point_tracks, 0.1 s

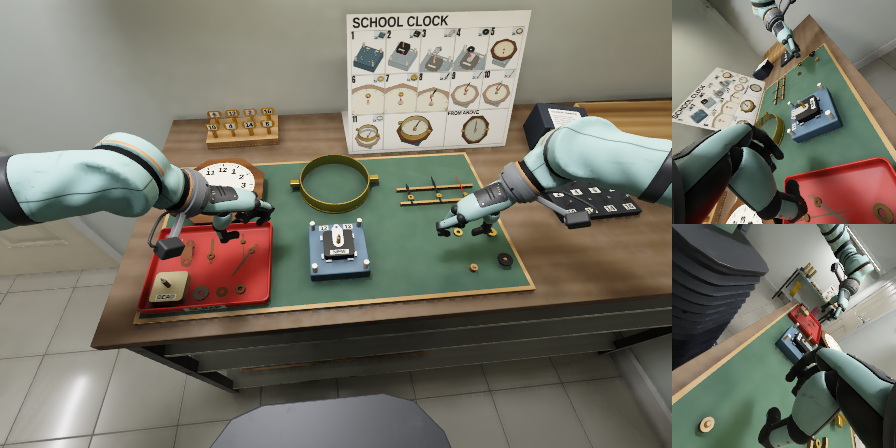R 218 20 523, -3 58 82, -100 5 -7, 24, tips 14 14 91, 13 65 92, 5 37 63. L -146 12 495, -1 58 82, -82 47 -34, 18, tips 14 -18 90, 14 -61 91, 5 -37 62. Base. Head -5 46. Camera 520, 1 -58 -81
0: (488.7, 188.7, 0.425)
1: (470.1, 233.6, 0.525)
2: (445.9, 234.9, 0.522)
3: (0.014, 0.014, 0.091)
4: (0.013, 0.065, 0.092)
5: (0.005, 0.037, 0.063)
10: (226.9, 180.3, 0.397)
11: (237.3, 235.6, 0.489)
12: (258.2, 224.7, 0.501)
13: (0.014, -0.018, 0.090)
14: (0.014, -0.061, 0.091)
15: (0.005, -0.037, 0.062)
base: (0.000, 0.000, 0.000)
head: (-0.086, 0.802)

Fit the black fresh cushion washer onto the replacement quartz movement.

0: (519.6, 196.6, 0.433)
1: (496.4, 239.8, 0.532)
2: (472.5, 241.4, 0.529)
3: (0.013, 0.013, 0.091)
4: (0.013, 0.065, 0.091)
5: (0.005, 0.037, 0.062)
10: (226.8, 180.3, 0.397)
11: (237.2, 235.6, 0.489)
12: (258.2, 224.7, 0.502)
13: (0.013, -0.018, 0.091)
14: (0.013, -0.061, 0.092)
